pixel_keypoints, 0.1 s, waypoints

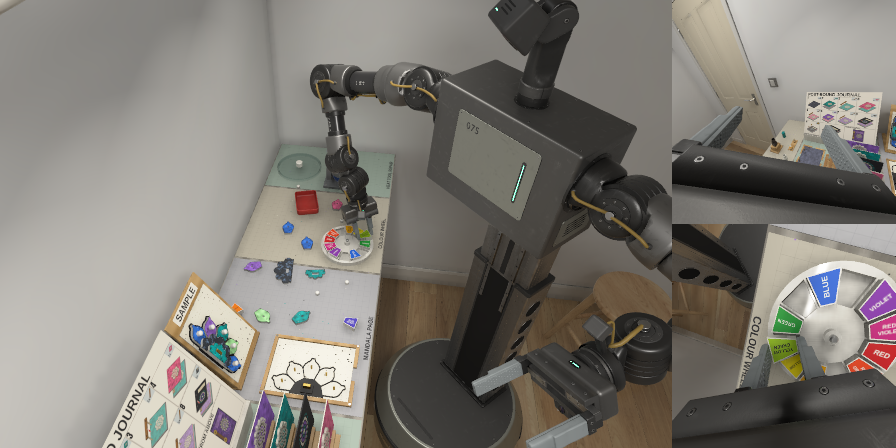R 95 31 1652, 19 79 58, -93 34 -16, 36. L 220 243 632, -92 36 -16, -27 -27 92, 110. Base. Camera 1199, 0 -73 -69

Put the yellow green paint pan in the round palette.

R520470501532510500520517501 L746723501 B500500500
